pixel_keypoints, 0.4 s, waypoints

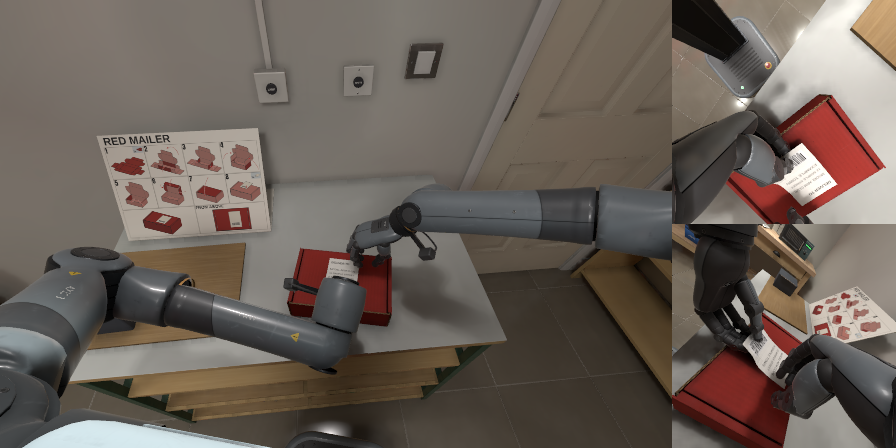R 76 89 705, 0 65 76, -99 -12 10, 19, tips 17 29 124, 25 65 125, 6 64 125, -14 65 121. L 5 154 672, 11 -33 94, 6 -94 -33, 0, tips 17 -43 122, 24 -54 124, 6 -54 123, -13 -51 121. Base. Head 9 50. Camera 1513, 0 -64 -77

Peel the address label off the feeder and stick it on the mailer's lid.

R514505510523555508501550510t500492500i501508500m500508500r499508500 L496650501503591499501606503t502487495i499510496m500504498r500500500 B500500500 E500500
